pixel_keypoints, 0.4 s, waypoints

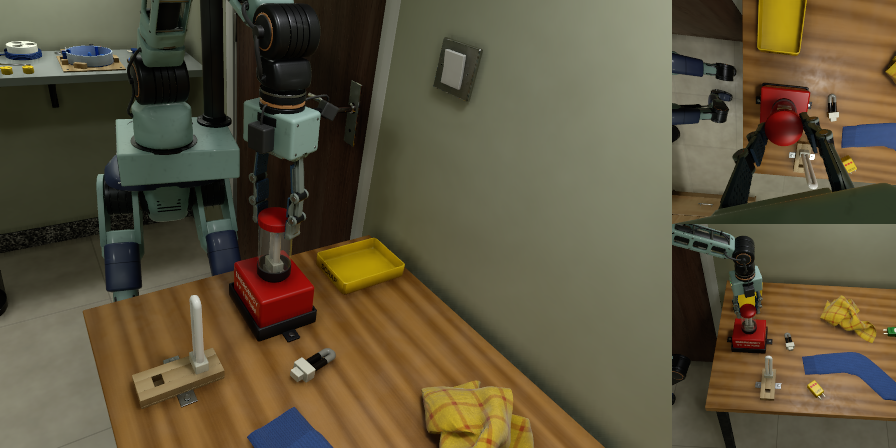R -95 -11 758, -11 84 53, 79 40 -46, 56. Camera 597, 11 -84 -53

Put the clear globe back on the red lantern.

R444387502441476515439509487
